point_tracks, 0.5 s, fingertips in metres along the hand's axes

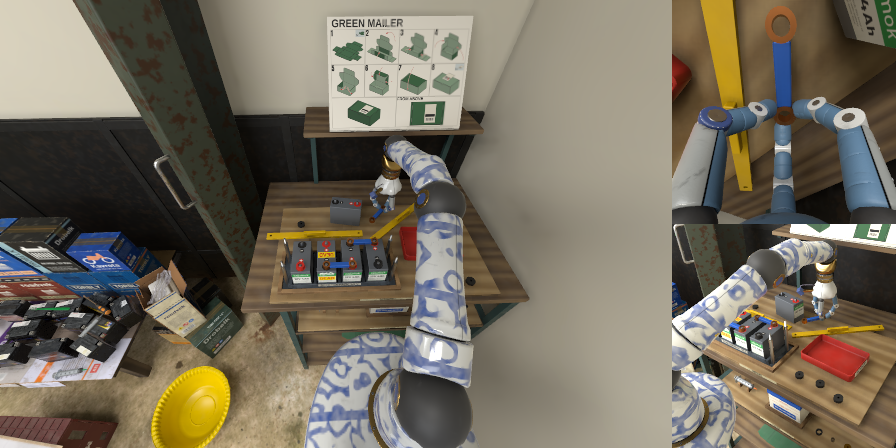R 184 -65 928, 0 68 73, -30 -70 65, 16, tips 0 -16 145, 14 10 145, -13 6 145. Base. Camera 1549, 0 -67 -74
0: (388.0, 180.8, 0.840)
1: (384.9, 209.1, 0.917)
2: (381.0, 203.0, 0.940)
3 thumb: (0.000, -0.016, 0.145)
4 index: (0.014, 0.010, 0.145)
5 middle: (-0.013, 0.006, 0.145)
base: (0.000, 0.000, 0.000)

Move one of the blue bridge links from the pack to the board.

0: (386.6, 187.2, 0.860)
1: (383.0, 213.0, 0.942)
2: (380.6, 209.4, 0.955)
3 thumb: (-0.001, -0.011, 0.143)
4 index: (0.009, 0.005, 0.143)
5 middle: (-0.010, 0.003, 0.143)
